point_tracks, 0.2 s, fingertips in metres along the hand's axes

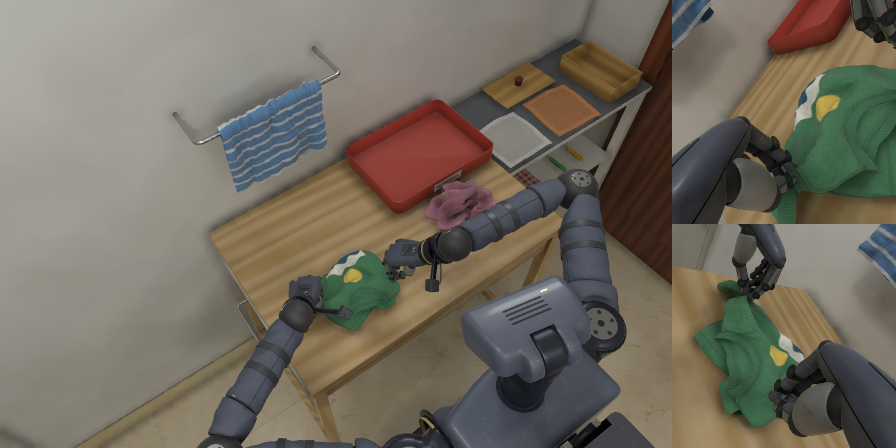R 150 130 1359, -3 55 84, -93 -31 17, 0, tips 13 44 122, 23 51 126, 3 52 125, -13 52 122, -28 54 109. L -47 194 1355, 9 47 88, -3 88 -47, 0, tips 17 -45 122, 22 -57 126, 5 -53 125, -13 -49 122, -28 -51 109. Base. Camera 2099, -8 -58 -81
0: (401.5, 251.0, 1.258)
1: (399.1, 276.8, 1.357)
2: (391.4, 274.1, 1.361)
3 thumb: (0.013, 0.044, 0.122)
4 index: (0.023, 0.051, 0.126)
5 middle: (0.003, 0.052, 0.125)
6 ring: (-0.013, 0.052, 0.122)
7 little: (-0.028, 0.054, 0.109)
10: (309.5, 283.1, 1.250)
11: (315.8, 305.2, 1.351)
12: (316.2, 297.5, 1.360)
13 thumb: (0.017, -0.045, 0.122)
14 index: (0.022, -0.057, 0.126)
15 middle: (0.005, -0.053, 0.125)
16 ring: (-0.013, -0.049, 0.122)
17 little: (-0.028, -0.051, 0.109)
base: (0.000, 0.000, 0.000)

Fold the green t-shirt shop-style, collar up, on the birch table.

0: (404.2, 250.8, 1.260)
1: (402.8, 277.1, 1.358)
2: (389.9, 272.9, 1.362)
3 thumb: (0.013, 0.033, 0.123)
4 index: (0.024, 0.061, 0.127)
5 middle: (0.003, 0.060, 0.126)
6 ring: (-0.013, 0.059, 0.122)
7 little: (-0.028, 0.061, 0.109)
10: (309.8, 283.0, 1.250)
11: (316.1, 305.1, 1.351)
12: (316.4, 297.5, 1.360)
13 thumb: (0.021, -0.079, 0.101)
14 index: (0.019, -0.031, 0.114)
15 middle: (0.005, -0.042, 0.118)
17 little: (-0.027, -0.052, 0.109)
